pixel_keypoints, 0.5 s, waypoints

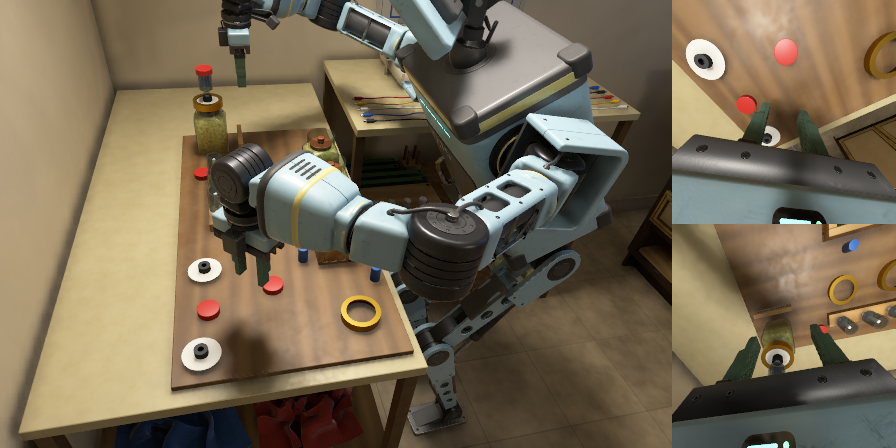R -236 -369 1202, -6 77 64, 21 63 -75, 70. L -146 85 844, -5 77 64, 85 37 -38, 39. Base. Camera 735, 5 -77 -64

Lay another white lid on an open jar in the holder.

R401203500 L353593442373686438353649455 B500500500
